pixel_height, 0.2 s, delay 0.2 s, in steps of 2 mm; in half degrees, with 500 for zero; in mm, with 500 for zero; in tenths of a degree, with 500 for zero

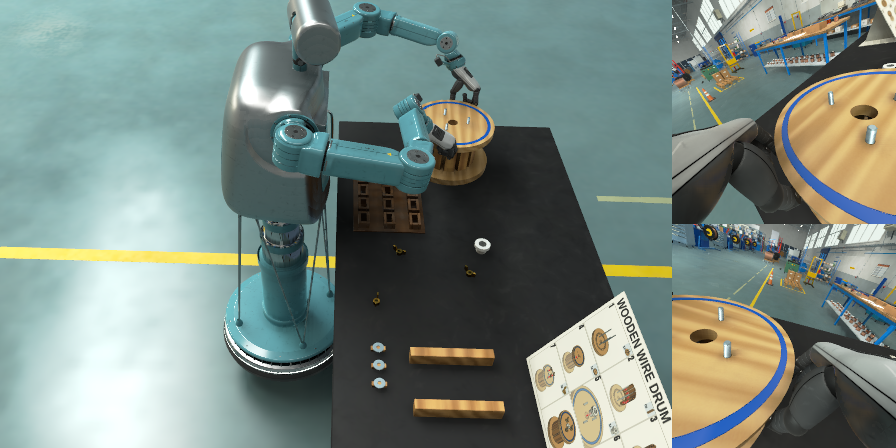R 348 1192 1554, 9 93 35, 92 6 -38, 25, tips 15 19 124, 15 75 125, 6 43 74. L 445 1186 1789, -17 95 -28, -92 -5 38, 25, tips 13 -19 124, 14 -75 125, 7 -44 72. Base. Camera 2157, 2 69 72, 100 -2 0

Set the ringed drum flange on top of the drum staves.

R439153482500500500498t504501501i501499501m500500500 L460110484500501500496t502497500i501503500m500500498 B500500500
